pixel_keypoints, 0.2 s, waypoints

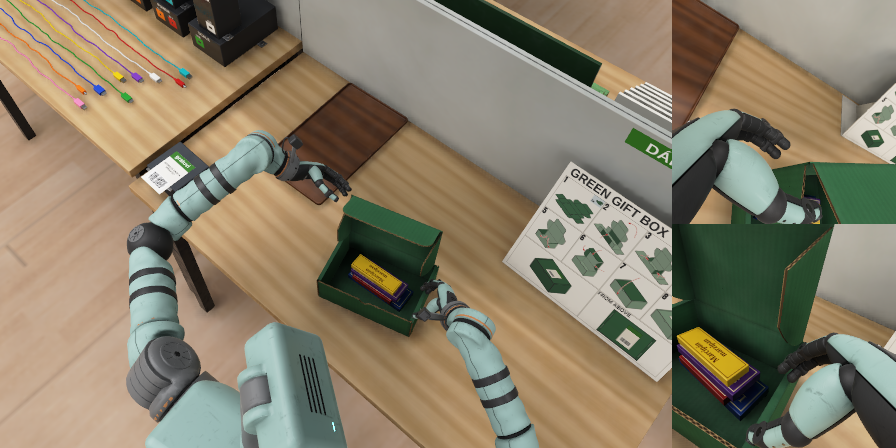R 186 169 1363, -54 28 80, 38 -76 52, 56, tips 13 5 104, 18 73 105, 3 74 105. L 9 -67 1354, 73 68 -7, -36 30 -88, 56, tips 13 -5 104, 18 -74 105, 3 -74 105. Base. Camera 1356, -1 -52 -85

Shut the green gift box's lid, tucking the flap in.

R622600501577639500589592502t500500500i500501500m499501501 L465390495498451489510444496t500501500i500500500m500500500 B500500500
